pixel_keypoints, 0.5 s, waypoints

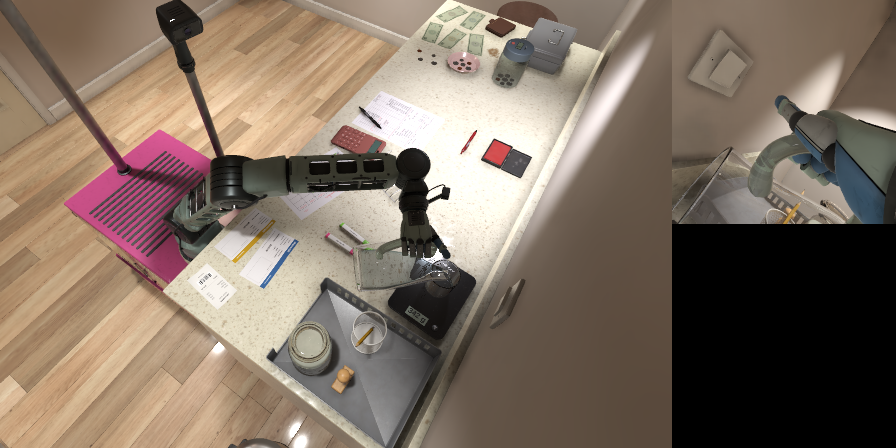R 195 86 839, 12 94 33, -11 35 -93, 0, tips 55 80 66, 18 34 56, 4 34 48, -11 35 47, -24 38 54. Camera 1001, 1 -52 -85

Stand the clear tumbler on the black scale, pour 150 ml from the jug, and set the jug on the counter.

R587478496586552497588557497t499500501i500501497m501502496r500502498l500501500
